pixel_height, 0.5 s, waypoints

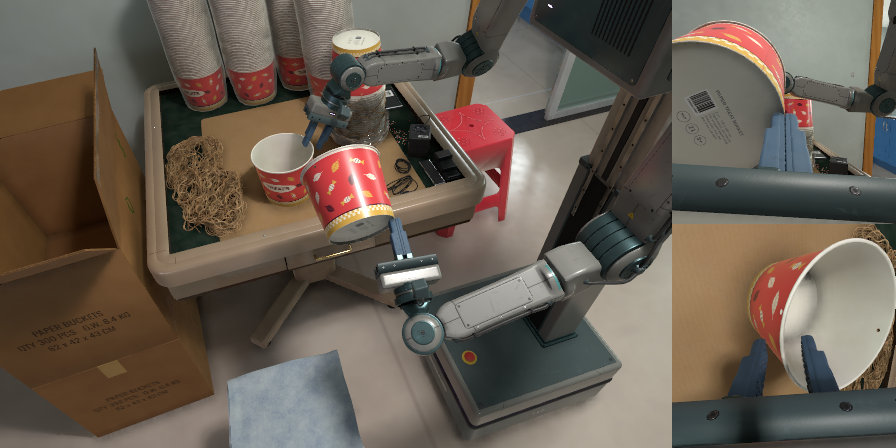R -104 738 970, -48 87 -15, -83 -50 -25, 30. L 77 647 581, -17 -38 91, 98 3 19, 0. Camera 888, -4 74 67, 100 6 0

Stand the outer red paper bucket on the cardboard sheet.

R313124215494498495504 L394224241500500500500
